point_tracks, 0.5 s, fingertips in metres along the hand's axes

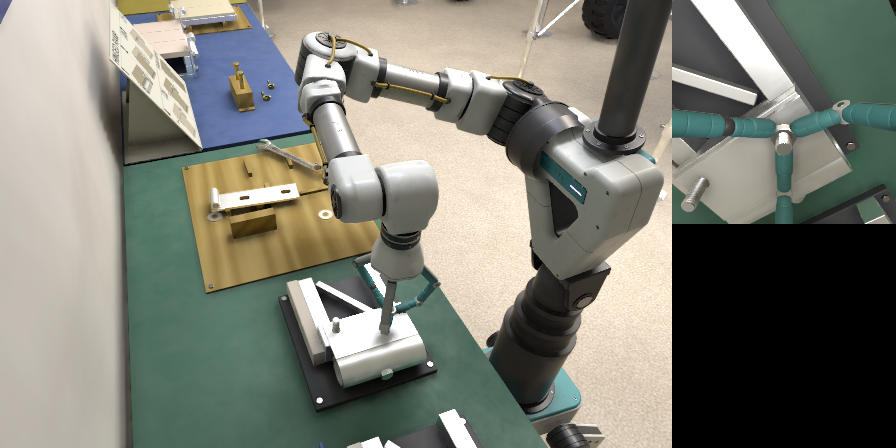R 95 172 845, -1 75 66, 70 48 -53, 14, tips 0 -14 166, 11 6 167, -12 7 167. Base. Camera 730, 0 -75 -66
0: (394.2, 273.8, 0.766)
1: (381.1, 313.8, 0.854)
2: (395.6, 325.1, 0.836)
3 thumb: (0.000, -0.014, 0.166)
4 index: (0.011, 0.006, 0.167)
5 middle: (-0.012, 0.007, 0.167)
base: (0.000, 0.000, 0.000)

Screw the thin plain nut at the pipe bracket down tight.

0: (394.3, 273.7, 0.765)
1: (377.0, 320.3, 0.843)
2: (399.9, 318.0, 0.847)
3 thumb: (0.000, -0.018, 0.166)
4 index: (0.014, 0.008, 0.167)
5 middle: (-0.015, 0.009, 0.167)
